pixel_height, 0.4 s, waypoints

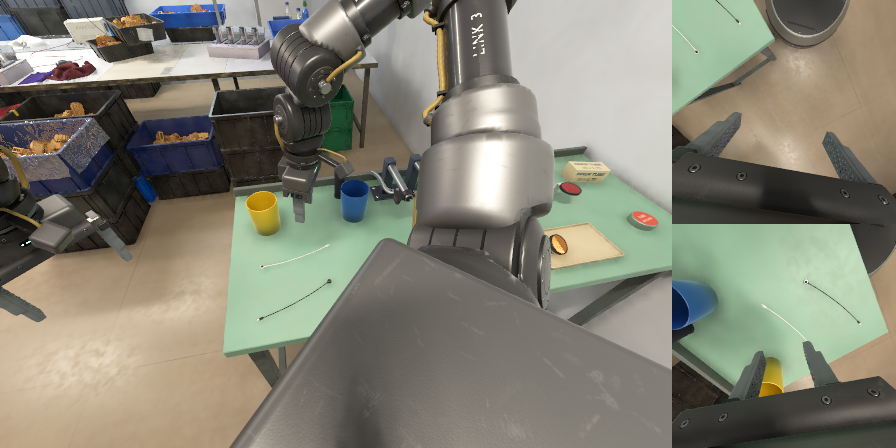R -70 406 432, -7 100 2, -20 0 -98, 50. L -376 350 215, 0 100 0, -56 0 -83, 110. Camera 579, 0 73 69, 100 0 0

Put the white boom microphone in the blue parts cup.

R287245064499442513484 L081279229
